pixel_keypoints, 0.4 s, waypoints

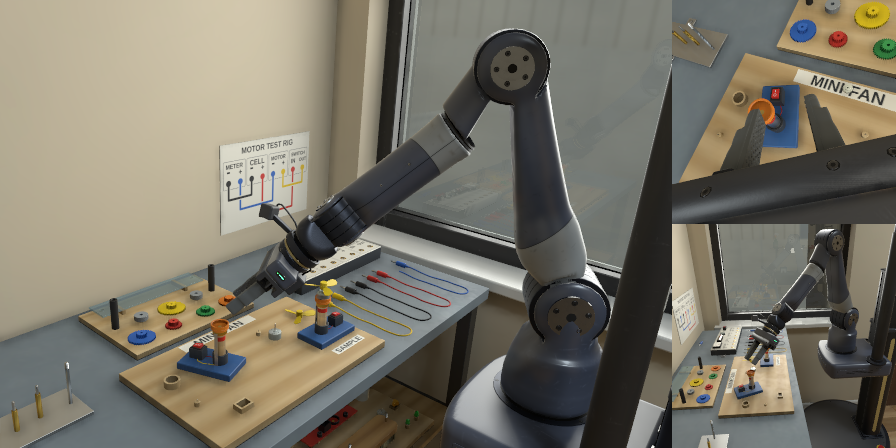R -164 127 974, -77 60 24, 6 -31 95, 41. Base. Camera 586, 6 -94 -33

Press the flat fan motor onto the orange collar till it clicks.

R462558494407616533431598529 B501499500
